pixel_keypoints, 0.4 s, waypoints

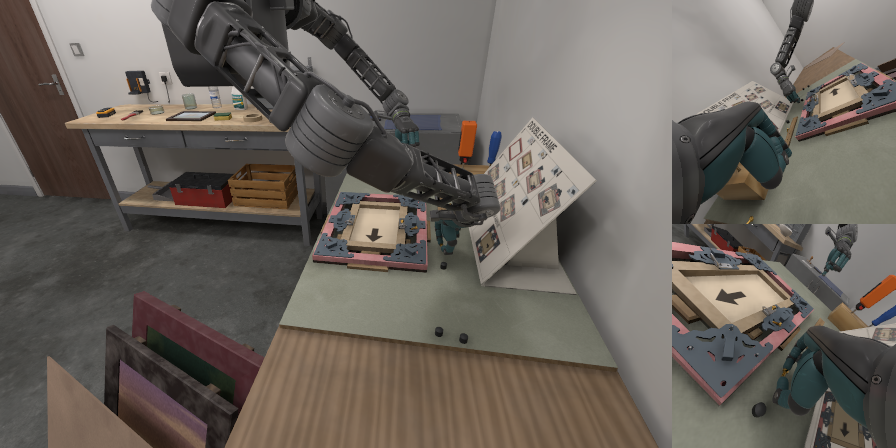R 268 63 880, 5 86 51, -4 -51 86, 5, tips 18 32 107, 18 60 108, 7 44 65, -10 42 57. L 244 -238 1214, 12 98 14, -16 -12 98, 0, tips 21 -44 80, 17 -48 125, 6 -44 75, -10 -40 66. Base. Camera 1392, -5 -85 -52

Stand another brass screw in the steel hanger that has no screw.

R601477464595544471597538462t500503498i500496498m500500500r500499501 L566343500t500499500i500501500m500500501r501500501 B500500500
